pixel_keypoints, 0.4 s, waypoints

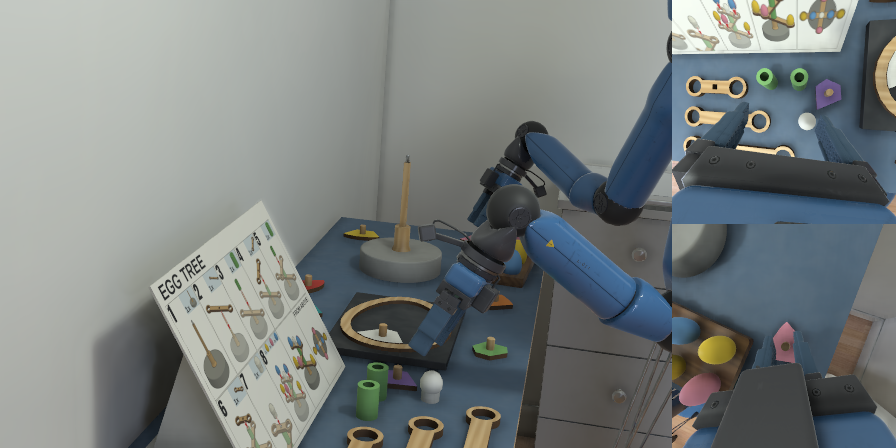R 324 -7 2313, -53 84 11, -26 -29 92, 28. L 137 168 1478, -51 84 20, 33 -3 94, 94. Base. Camera 686, 5 -96 -28

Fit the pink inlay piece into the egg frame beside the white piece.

R667443502643512503635504502 B500500500
